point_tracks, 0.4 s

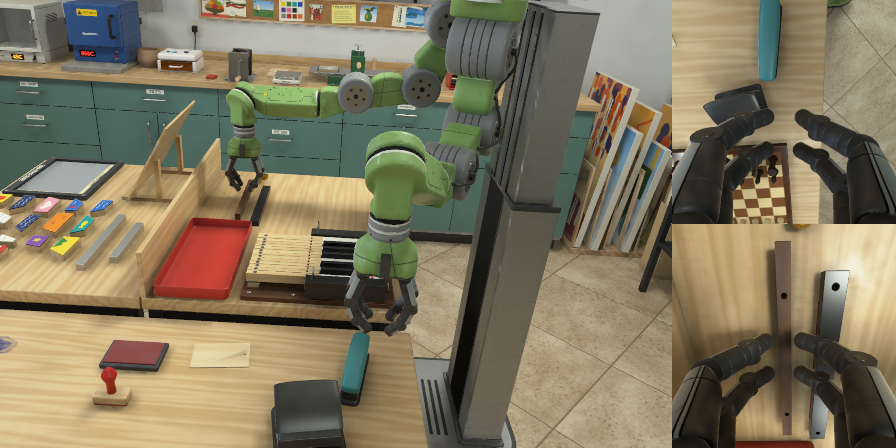R -266 -116 1607, -6 89 45, 100 6 2, 18, tips 18 -17 147, 18 17 147, -18 17 147, -18 -17 147. L 66 147 846, -5 89 45, 99 10 -8, 18, tips 19 17 147, 18 -17 146, -18 -17 146, -18 17 146. Base. Camera 677, 6 -89 -45
0: (243.6, 144.3, 1.554)
1: (237.7, 183.1, 1.607)
2: (250.8, 183.8, 1.608)
3: (0.018, -0.017, 0.147)
4: (0.018, 0.017, 0.147)
5: (-0.018, 0.017, 0.147)
6: (-0.018, -0.017, 0.147)
10: (385.3, 250.5, 0.793)
11: (390.3, 319.5, 0.845)
12: (365.5, 316.7, 0.848)
13: (0.019, 0.017, 0.147)
14: (0.018, -0.017, 0.146)
15: (-0.018, -0.017, 0.146)
16: (-0.018, 0.017, 0.146)
base: (0.000, 0.000, 0.000)

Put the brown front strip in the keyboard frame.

0: (242.6, 151.2, 1.540)
1: (236.7, 190.1, 1.593)
2: (249.9, 190.9, 1.593)
10: (385.5, 250.8, 0.793)
11: (390.4, 319.7, 0.845)
12: (365.6, 316.9, 0.848)
13: (0.019, 0.018, 0.146)
14: (0.018, -0.018, 0.146)
16: (-0.018, 0.018, 0.146)
